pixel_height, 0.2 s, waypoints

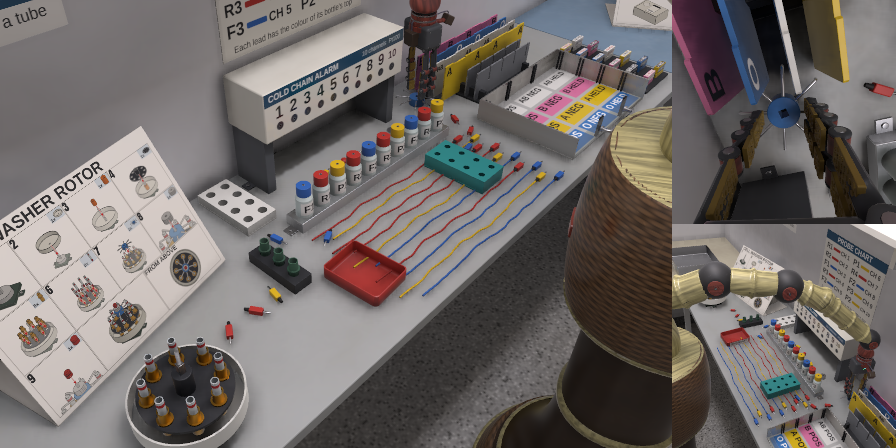R 214 819 1506, 1 100 1, 57 0 -82, 47. Base. Camera 871, 0 65 76, 100 0 0

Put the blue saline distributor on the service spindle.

R416089039500502500500 B500500500
